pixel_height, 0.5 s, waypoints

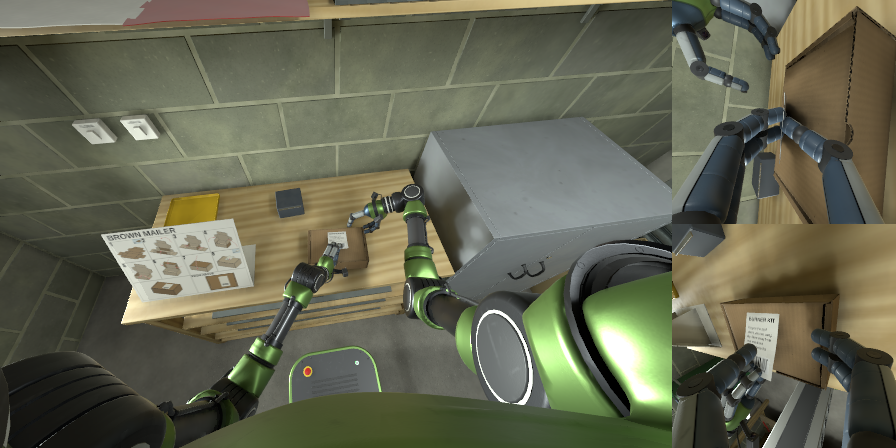R 87 776 495, -50 87 -3, 86 50 5, 60, tips 0 -39 145, 12 38 146, -12 38 146. L 6 802 411, 38 33 87, 5 93 -38, 0, tips 0 4 145, 12 -7 146, -12 -7 146. Base. Head -9 57. Camera 925, 0 84 55, 100 0 0

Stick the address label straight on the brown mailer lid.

R334229135500500500501t500500500i500501501m500500500 L337250111481501499500t500475485i500525485m500522487 B500500500 E501500
